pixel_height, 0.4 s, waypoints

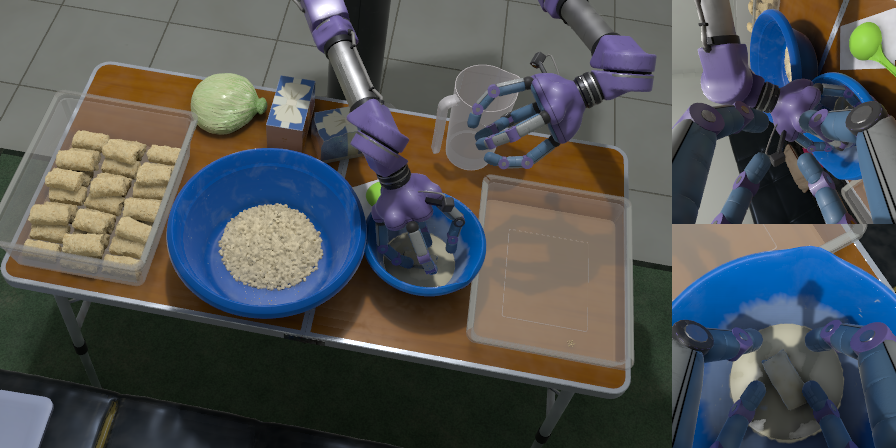R 237 1381 849, 42 84 -34, -91 38 -16, 66, tips 0 -43 179, 42 0 179, 0 43 179, -43 0 179. L 318 1165 961, -86 47 -20, 16 63 76, 50, tips 0 35 179, 35 0 178, 0 -35 178, -35 0 178. Camera 1440, 3 83 55, 100 -4 0

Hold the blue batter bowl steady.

R434259047499486502501t500500500i500500500m500500500r500500500 L484138275500500500501t500500500i500500500m500500500r500500500
